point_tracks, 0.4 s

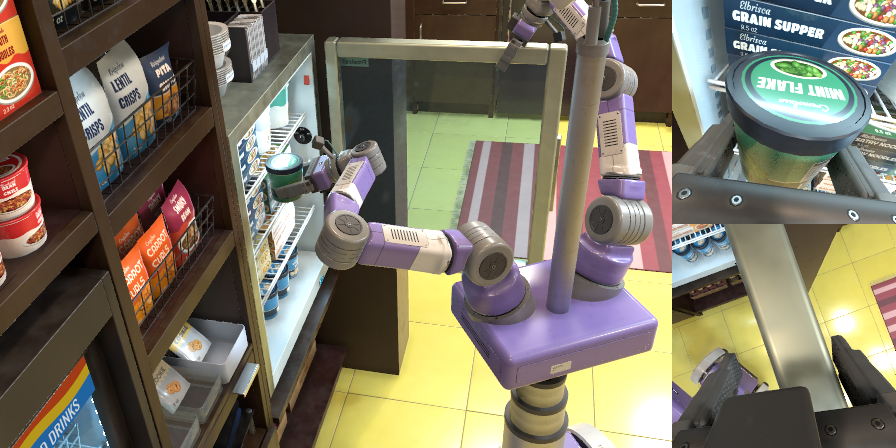R 461 -449 1949, -33 63 70, 42 -57 71, 94. L -124 -101 1794, -90 23 37, 19 -55 81, 84. Camera 1437, -6 -84 -55
0: (529.1, 20.0, 1.865)
1: (500.4, 65.5, 1.909)
2: (511.0, 48.3, 1.989)
10: (328.5, 169.8, 1.750)
11: (290.4, 172.0, 1.837)
12: (279.8, 193.1, 1.752)

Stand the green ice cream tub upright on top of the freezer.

0: (529.2, 20.0, 1.864)
1: (500.6, 65.5, 1.908)
2: (511.2, 48.3, 1.989)
10: (329.0, 134.4, 1.688)
11: (289.1, 138.7, 1.773)
12: (278.6, 157.8, 1.691)
